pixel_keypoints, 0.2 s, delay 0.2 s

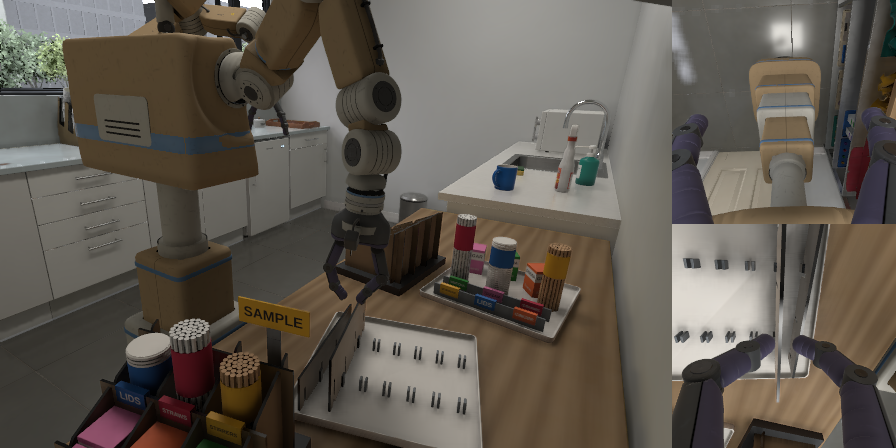R 27 115 675, -10 93 34, -95 -19 23, 14, tips 0 -16 146, 0 15 147. L -216 -298 1277, -3 95 32, 85 19 -49, 126, tips 0 75 146, 0 -74 147. Base. Camera 1309, 3 -95 -32

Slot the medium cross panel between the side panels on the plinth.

R524526513526628511503620512t500501500i500500500 L429297500 B500500500
